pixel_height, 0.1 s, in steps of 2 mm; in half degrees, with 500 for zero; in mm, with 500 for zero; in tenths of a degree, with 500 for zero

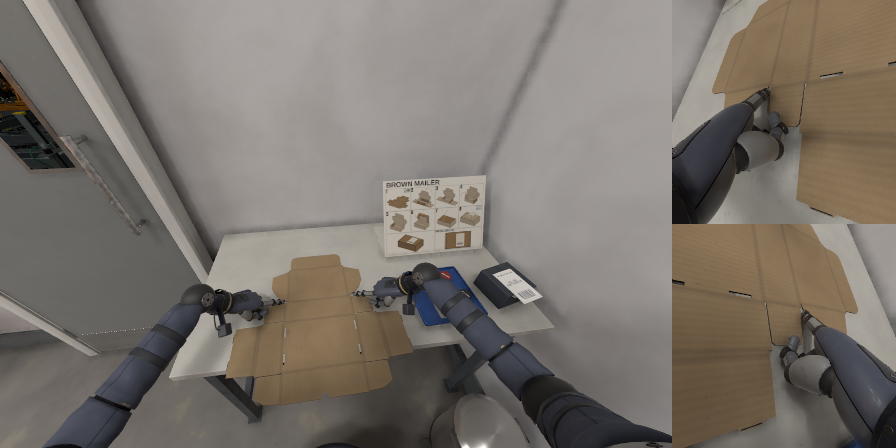R 160 694 402, 8 100 -5, -88 9 47, 0, tips 31 83 87, 25 148 91, 6 40 64, -10 38 58, -21 38 55. L -260 692 355, -6 100 -5, -74 -8 -67, 0, tips 31 -83 87, 28 -144 96, 6 -40 64, -9 -38 59, -21 -38 54. Base. Camera 1462, 0 64 77, 100 0 0

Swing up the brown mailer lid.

R383307382499500499500t500500500i510498501m500500500r500500500l501500500 L253321382498501502500t500500500i499501501m500500501r500500500l500500500
